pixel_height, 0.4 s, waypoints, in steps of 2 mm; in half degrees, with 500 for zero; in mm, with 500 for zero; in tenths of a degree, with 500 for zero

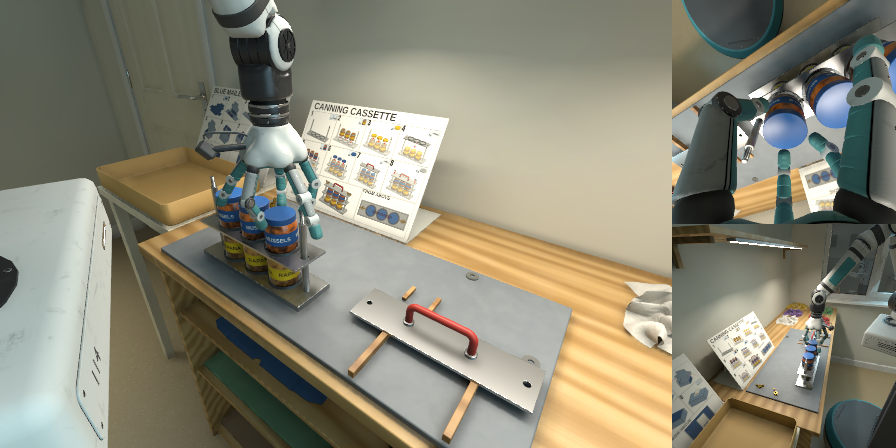R -99 262 520, 0 100 0, 54 0 84, 67, tips 0 -41 147, 104 -34 137, 24 34 147, -24 34 147, -103 -33 137. Base. Camera 1252, 0 48 88, 100 1 0

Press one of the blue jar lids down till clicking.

R278208497500500500501t500499499i508498493m500500499r500500500l491497492
